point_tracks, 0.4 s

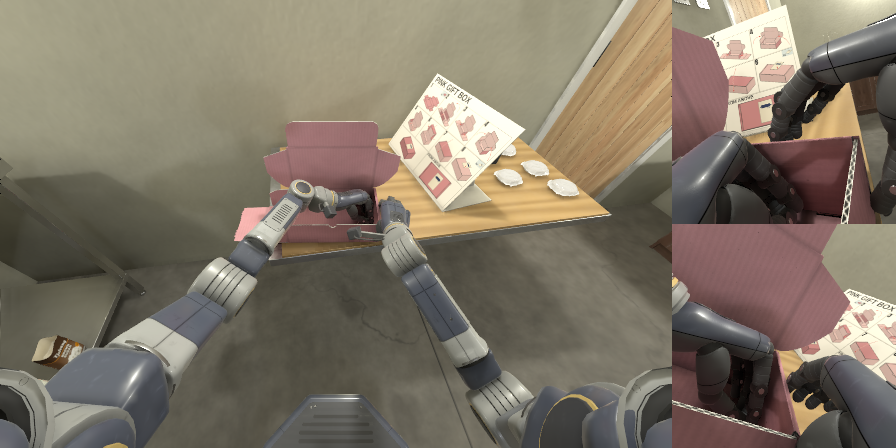R 125 -6 720, -9 21 97, 22 -95 23, 81, tips 15 -1 124, 21 94 125, 4 94 125, -13 94 122, -27 94 107. L 104 -15 770, 54 62 56, -73 68 -4, 0, tips 12 -39 121, 22 -46 124, 4 -47 124, -12 -51 122, -27 -53 109. Base. Head 0 49. Camera 1365, 0 -66 -75
0: (391.7, 209.9, 0.603)
1: (375.3, 237.7, 0.709)
2: (381.7, 204.5, 0.732)
3: (0.015, -0.001, 0.124)
4: (0.021, 0.094, 0.125)
5: (0.004, 0.094, 0.125)
6: (-0.013, 0.094, 0.122)
7: (-0.027, 0.094, 0.107)
10: (348.9, 191.0, 0.702)
11: (366.6, 220.3, 0.770)
12: (371.3, 215.9, 0.770)
13: (0.012, -0.039, 0.121)
14: (0.022, -0.046, 0.124)
15: (0.004, -0.047, 0.124)
16: (-0.012, -0.051, 0.122)
17: (-0.027, -0.053, 0.109)
base: (0.000, 0.000, 0.000)
head: (-0.001, 0.852)

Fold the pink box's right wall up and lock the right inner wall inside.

0: (388.7, 210.7, 0.604)
1: (373.3, 236.1, 0.711)
2: (378.1, 207.8, 0.731)
3: (0.015, 0.001, 0.124)
4: (0.025, 0.084, 0.127)
5: (0.004, 0.095, 0.125)
7: (-0.027, 0.095, 0.106)
10: (350.0, 191.4, 0.704)
11: (367.6, 220.9, 0.770)
12: (372.4, 216.3, 0.771)
13: (0.013, -0.042, 0.121)
14: (0.023, -0.052, 0.126)
15: (0.004, -0.049, 0.125)
